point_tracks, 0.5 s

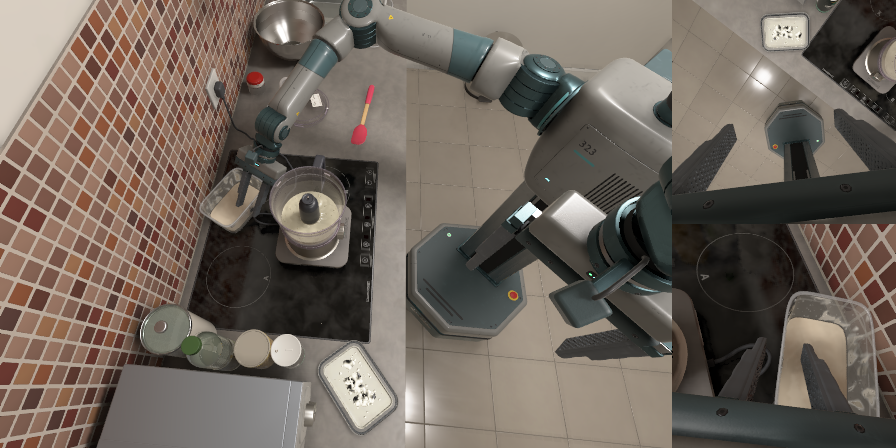R -254 -49 986, -38 76 53, -84 -52 14, 46. L 227 95 419, -1 42 91, -64 -70 32, 128. Camera 946, 2 -42 -91
0: (257.8, 171.1, 0.922)
1: (256.4, 211.9, 0.981)
2: (238.0, 200.2, 0.991)
10: (587.0, 271.9, 0.310)
11: (473.8, 256.5, 0.442)
12: (572.2, 349.7, 0.396)

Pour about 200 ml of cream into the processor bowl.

0: (257.5, 174.3, 0.932)
1: (249.7, 210.5, 0.994)
2: (244.2, 206.9, 0.997)
10: (589.0, 271.3, 0.310)
11: (475.0, 255.9, 0.442)
12: (573.5, 349.2, 0.396)
